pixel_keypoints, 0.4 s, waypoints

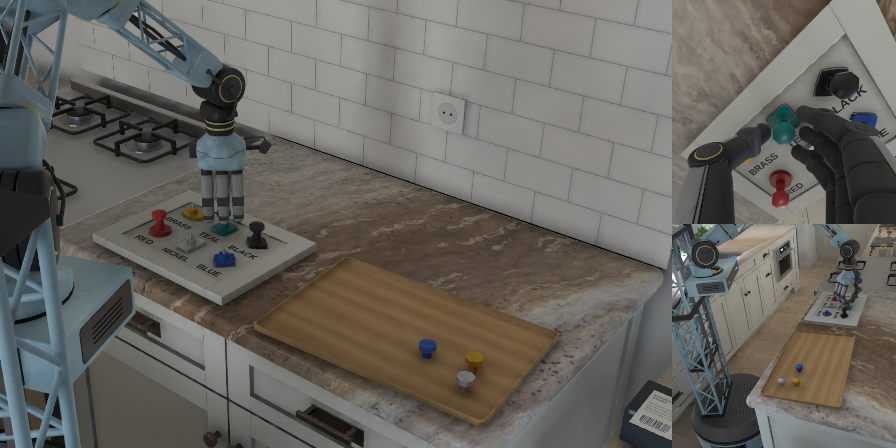R -237 -33 2021, -1 89 46, 11 46 -88, 37, tips 0 -30 175, 30 24 176, 0 31 178, -30 22 176. Camera 1913, 2 -88 -47

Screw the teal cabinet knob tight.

R385398499379471494396481505t500498501i500505502m500499500r500507502
